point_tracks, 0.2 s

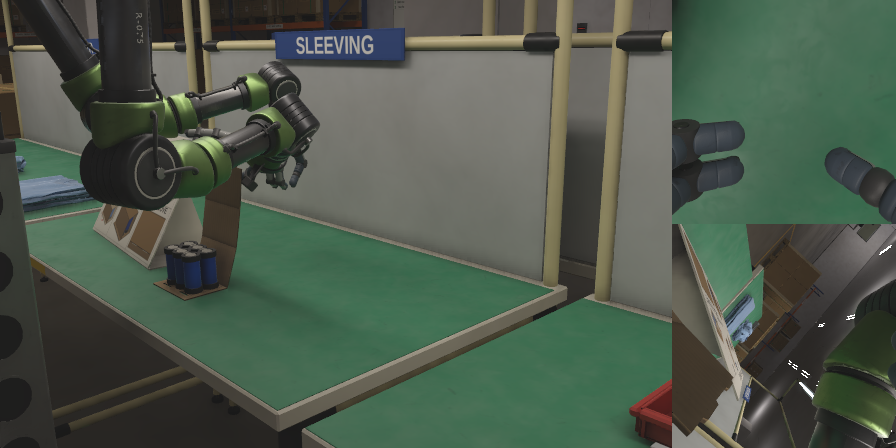R -236 -123 1371, -87 7 50, -46 -50 -73, 126, tips 0 -76 145, 12 74 146, -12 74 146. L -111 -80 1569, -10 98 17, 42 -12 90, 45, tips 0 32 129, 12 -30 131, -12 -30 131. Base. Camera 485, -3 -97 -26
0: (263.5, 152.1, 1.311)
1: (234.2, 180.3, 1.424)
2: (189.8, 137.3, 1.317)
3: (0.000, -0.076, 0.145)
4: (0.012, 0.074, 0.146)
5: (-0.012, 0.074, 0.146)
10: (289.6, 132.7, 1.549)
11: (291.8, 186.0, 1.598)
12: (277.8, 188.0, 1.540)
13: (0.000, 0.032, 0.129)
14: (0.012, -0.030, 0.131)
15: (-0.012, -0.030, 0.131)
base: (0.000, 0.000, 0.000)

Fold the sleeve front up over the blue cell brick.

0: (234.9, 153.0, 1.276)
1: (206.2, 181.9, 1.387)
2: (158.9, 138.0, 1.279)
3: (0.000, -0.075, 0.146)
10: (275.8, 140.9, 1.526)
11: (275.5, 196.6, 1.562)
12: (259.9, 195.4, 1.504)
13: (0.000, 0.031, 0.130)
